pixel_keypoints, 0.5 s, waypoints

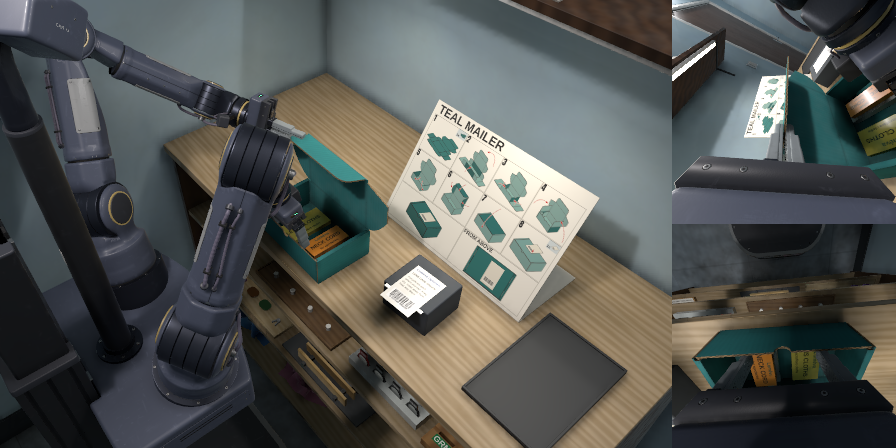R -101 14 1365, 18 59 79, -63 -54 55, 90. L -82 -190 1344, 91 39 -14, -27 82 51, 3. Base. Camera 1043, -1 -71 -71

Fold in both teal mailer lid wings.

R454468436472541446449499438 L402317498443379508457327494 B500500500
